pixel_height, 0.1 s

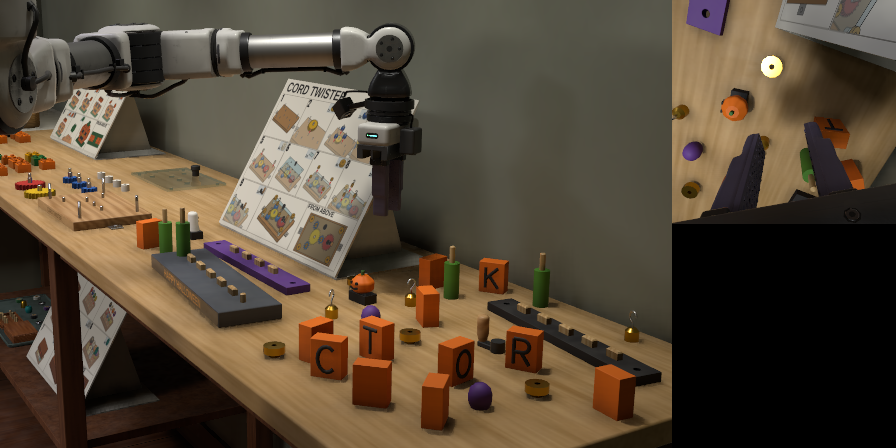R 75 305 1402, -1 100 0, 46 1 89, 34. Base. Camera 434, 0 23 97, 100 0 0

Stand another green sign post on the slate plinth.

R423210124500475499500 B500500500
